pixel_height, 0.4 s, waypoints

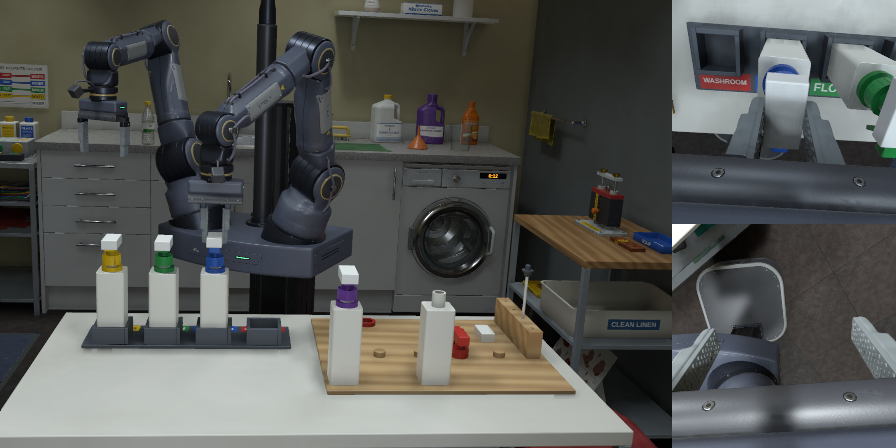R -553 279 1950, 0 100 0, -91 0 40, 110. L -232 402 1616, 0 100 -1, -100 -1 -9, 30. Base. Camera 635, 1 22 98, 100 -5 0

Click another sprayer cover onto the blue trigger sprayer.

R103149356 L215240223500500500470 B500500500
